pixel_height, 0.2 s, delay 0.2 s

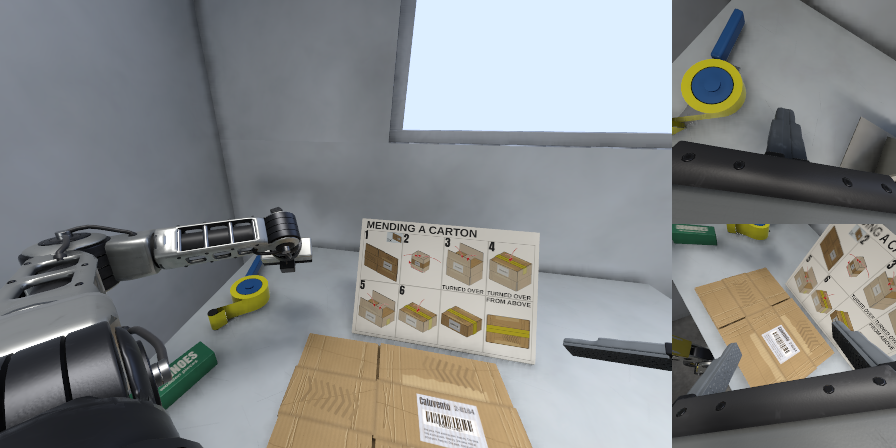R 238 260 140, -43 61 67, 57 -39 72, 110. L -120 362 533, -9 77 63, 99 0 14, 0. Base. Head 43 25. Camera 521, 0 42 91, 100 0 0

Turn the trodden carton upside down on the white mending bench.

R577404261 L272259122504495500501 B500500500
